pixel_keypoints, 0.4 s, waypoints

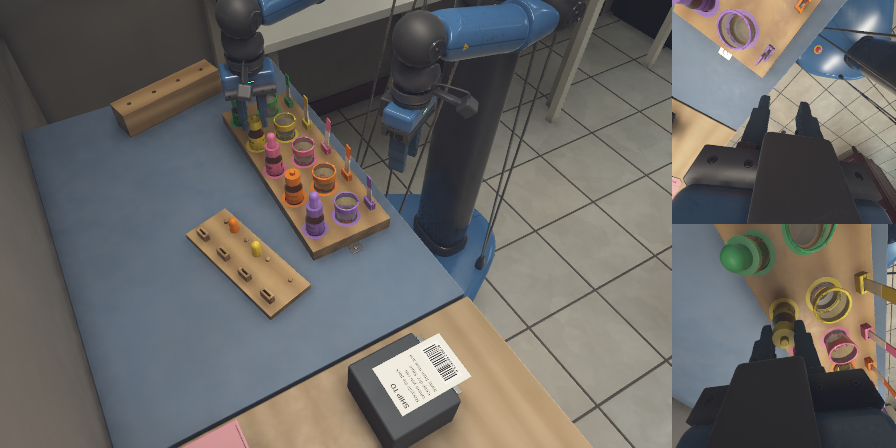R -161 -205 1073, 0 63 78, 96 -21 17, 27. L 115 -116 933, 0 63 77, 53 -66 54, 35. Base. Camera 792, 0 -63 -77

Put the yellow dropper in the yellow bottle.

R410270505410345511425350497 L572313500573383500558411500 B500500500
